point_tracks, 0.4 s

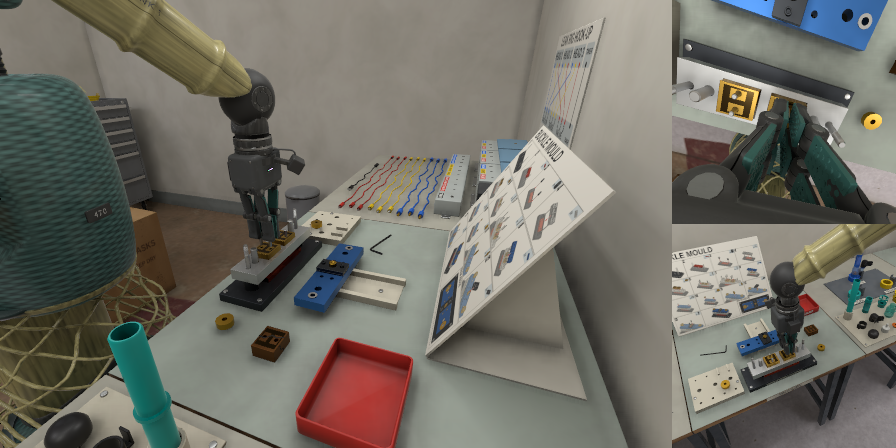R -135 10 626, 2 91 42, -38 40 -84, 5. Camera 372, -2 -91 -41
0: (255.2, 165.7, 0.575)
1: (266.7, 225.7, 0.636)
2: (259.3, 231.2, 0.616)

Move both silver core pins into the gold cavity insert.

0: (255.6, 169.4, 0.578)
1: (266.3, 229.4, 0.637)
2: (260.4, 233.8, 0.620)
